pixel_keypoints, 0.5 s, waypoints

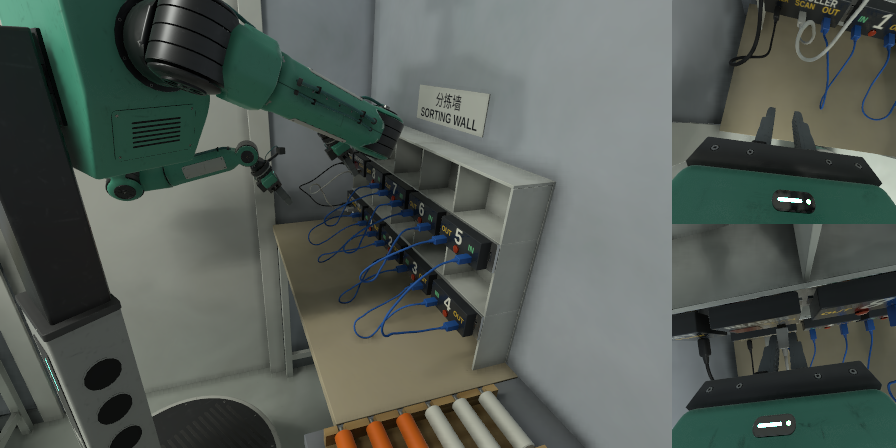R 58 -176 1208, 50 72 48, 28 40 -87, 15. L -168 -85 1256, 55 67 49, 29 40 -87, 26. Base. Camera 605, 1 -91 -42

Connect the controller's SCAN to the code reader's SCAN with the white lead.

R505376506522420500523422511 L429424500452465500450459500 B500500500
